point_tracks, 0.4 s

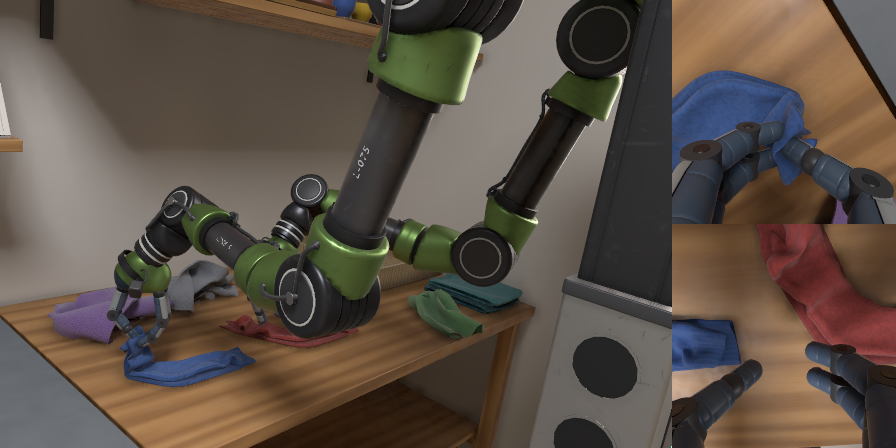R -122 173 1167, -13 96 24, 66 -9 74, 34, tips 0 -26 145, 12 25 147, -12 25 147. L -335 192 1028, -13 97 23, -99 -11 -9, 0, tips 0 6 141, 12 -7 144, -12 -7 144. Base. Camera 533, 13 -96 -23
0: (278.8, 253.4, 1.139)
1: (261.3, 315.4, 1.147)
2: (282.3, 309.8, 1.188)
3: (0.000, -0.026, 0.145)
4: (0.012, 0.025, 0.147)
5: (-0.012, 0.025, 0.147)
10: (142.3, 269.3, 1.001)
11: (132.1, 335.7, 1.027)
12: (144.1, 336.8, 1.029)
13: (0.000, 0.006, 0.141)
14: (0.012, -0.007, 0.144)
15: (-0.012, -0.007, 0.144)
base: (0.000, 0.000, 0.000)

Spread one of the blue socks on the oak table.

0: (278.7, 253.4, 1.139)
1: (261.3, 315.5, 1.147)
2: (282.3, 309.8, 1.188)
5: (-0.012, 0.026, 0.147)
10: (159.4, 274.6, 1.008)
11: (149.2, 340.4, 1.034)
12: (161.3, 340.9, 1.039)
13: (0.000, -0.010, 0.133)
14: (0.012, 0.006, 0.138)
15: (-0.012, 0.006, 0.138)
